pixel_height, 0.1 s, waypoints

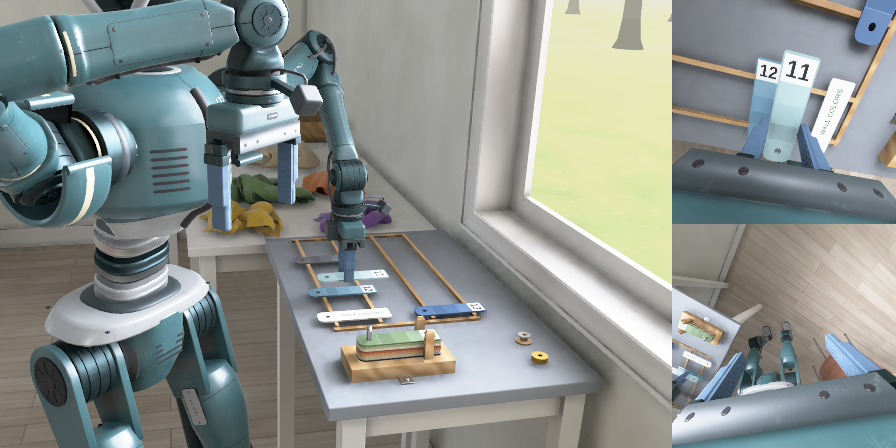R -86 256 796, 0 100 0, -53 0 -85, 110. L 37 595 1406, 0 100 0, 22 0 -98, 39. Base. Camera 668, 1 33 94, 100 -3 0

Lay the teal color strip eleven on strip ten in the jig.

R255204412 L353276084500500500494 B500500500
